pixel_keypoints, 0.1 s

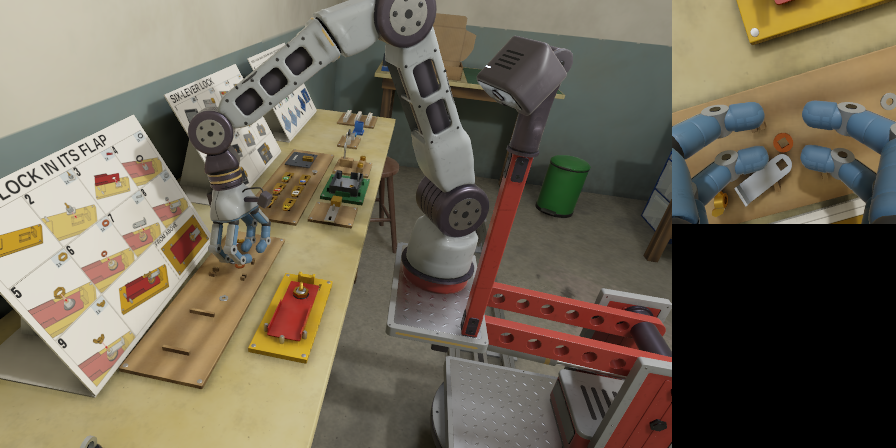R -173 65 877, 17 91 37, -44 41 -80, 25, tips 18 -20 131, 18 20 130, -18 20 131, -18 -20 131. Base. Camera 539, 8 -87 -49

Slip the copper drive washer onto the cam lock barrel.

R397466503418544501406558506t500499500i500500500m500501500r500499500 B500500500
